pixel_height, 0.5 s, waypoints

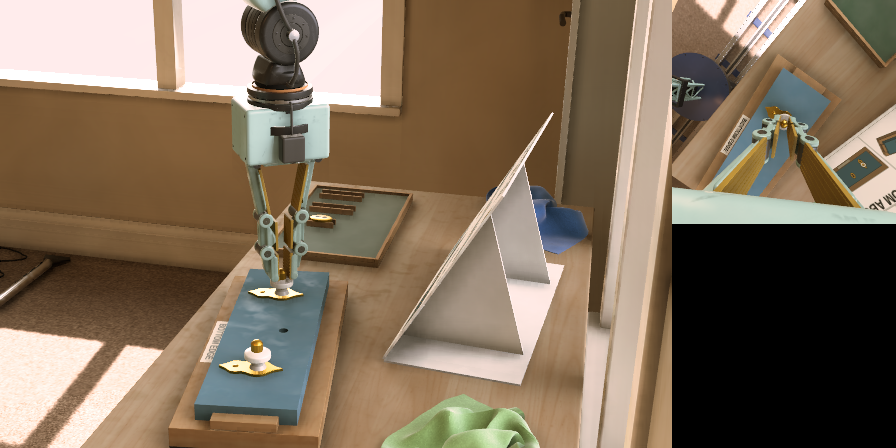R -74 602 1374, 0 100 0, 94 0 35, 14. Base. Camera 705, 0 37 93, 100 -1 0

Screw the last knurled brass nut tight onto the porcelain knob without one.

R281261104500595500486 B500500500
